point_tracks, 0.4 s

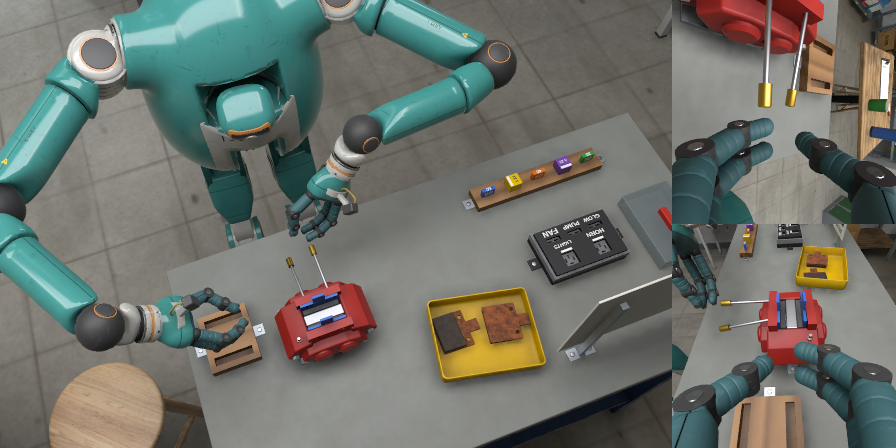R -178 163 1152, 77 3 64, 35 82 -45, 17, tips 0 -18 146, 12 17 146, -12 16 146. L -66 12 1305, -49 75 45, -73 -6 -68, 18, tips 0 18 145, 12 -17 146, -12 -17 147. Base. Camera 2128, -5 -46 -89
0: (169.1, 321.2, 1.075)
1: (230.1, 307.2, 1.161)
2: (236.0, 326.0, 1.144)
3: (0.000, -0.018, 0.146)
4: (0.012, 0.017, 0.146)
5: (-0.012, 0.016, 0.146)
10: (330.9, 182.2, 1.251)
11: (294.0, 228.7, 1.292)
12: (308.7, 229.8, 1.318)
13: (0.000, 0.018, 0.145)
14: (0.012, -0.017, 0.146)
15: (-0.012, -0.017, 0.147)
base: (0.000, 0.000, 0.000)

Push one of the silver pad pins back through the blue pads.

0: (169.1, 321.0, 1.075)
1: (230.1, 307.0, 1.160)
2: (236.0, 325.8, 1.144)
3: (0.000, -0.017, 0.146)
4: (0.012, 0.016, 0.146)
10: (331.8, 191.4, 1.248)
11: (294.7, 237.8, 1.289)
12: (309.7, 238.8, 1.315)
13: (0.000, 0.019, 0.146)
